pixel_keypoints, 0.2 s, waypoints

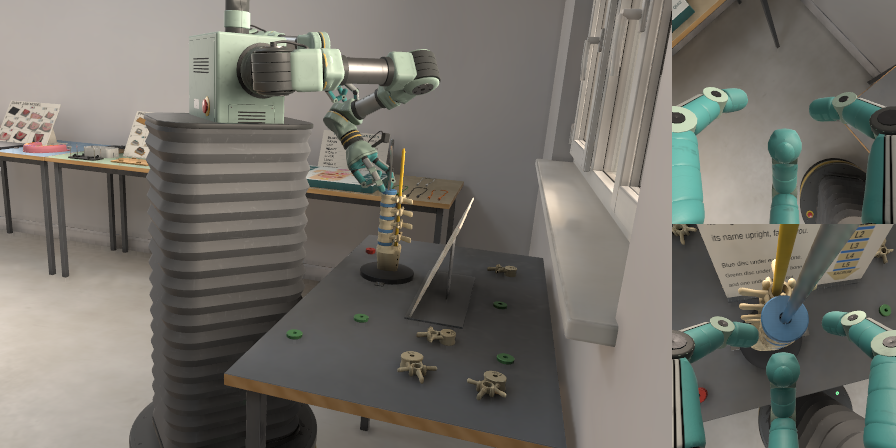R 120 -89 1526, 46 87 -19, -79 31 -53, 49, tips 0 -32 137, 39 23 147, 18 -11 95. L 33 -417 1965, 40 70 59, 84 -1 -55, 48, tips 0 32 139, 38 -22 146, 18 11 95. Base. Camera 523, 5 -97 -25

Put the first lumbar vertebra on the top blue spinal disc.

R509388510538437510522446512t500500500i500500500m500500500 L495278500518319499499323502t500500500i500500500m500500500 B500500500
